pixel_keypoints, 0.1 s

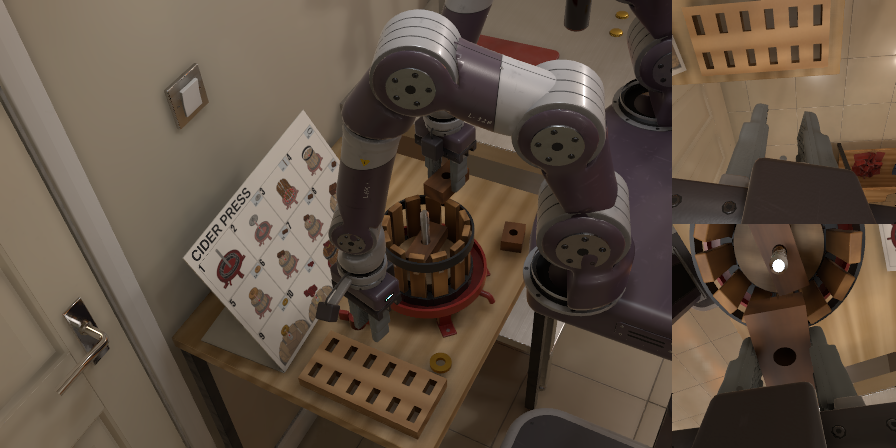R 196 -83 1384, 12 68 72, -73 -43 53, 41. L 54 153 1190, 12 69 72, 69 46 -56, 28. Base. Camera 1219, -12 -69 -72

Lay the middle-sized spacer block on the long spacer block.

R586369483601453487576441480 L527573500545661500523636500 B500500500
